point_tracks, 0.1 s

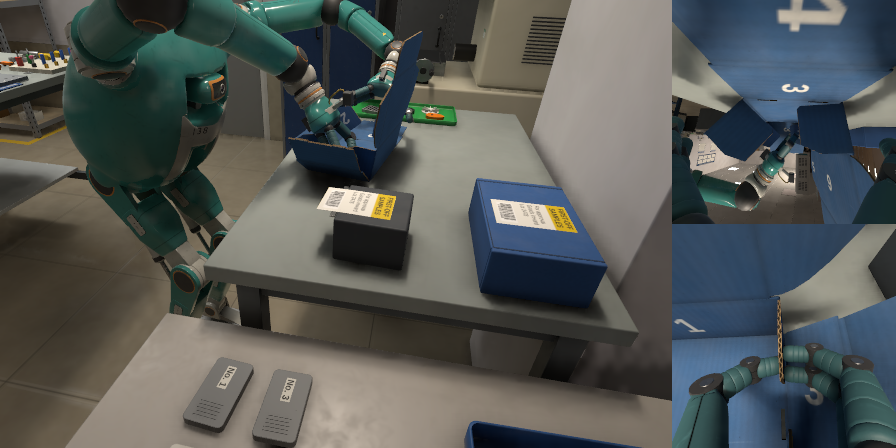R 35 -131 875, 55 80 25, -36 49 -79, 0, tips 0 -9 129, 12 6 130, -12 6 130. L 92 -280 1081, -35 86 -37, 92 24 -32, 126, tips 0 102 126, 12 -102 129, -12 -100 130. Base. Camera 1246, 3 -84 -54
0: (320.4, 112.6, 0.845)
1: (353.1, 159.7, 0.882)
2: (350.0, 163.2, 0.867)
3: (0.000, -0.009, 0.129)
4: (0.012, 0.006, 0.130)
5: (-0.012, 0.006, 0.130)
10: (383.8, 83.1, 1.125)
11: (396.5, 121.0, 1.057)
12: (344.1, 112.4, 1.104)
13: (0.000, 0.102, 0.126)
14: (0.012, -0.102, 0.129)
15: (-0.012, -0.100, 0.130)
base: (0.000, 0.000, 0.000)

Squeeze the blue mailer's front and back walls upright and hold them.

0: (319.7, 114.9, 0.847)
1: (352.6, 161.6, 0.885)
2: (349.5, 165.2, 0.869)
3: (0.000, -0.001, 0.124)
4: (0.012, 0.001, 0.128)
5: (-0.012, -0.003, 0.124)
10: (379.9, 92.2, 1.119)
11: (392.0, 131.0, 1.051)
12: (339.8, 121.8, 1.100)
14: (0.012, -0.102, 0.128)
15: (-0.012, -0.102, 0.128)
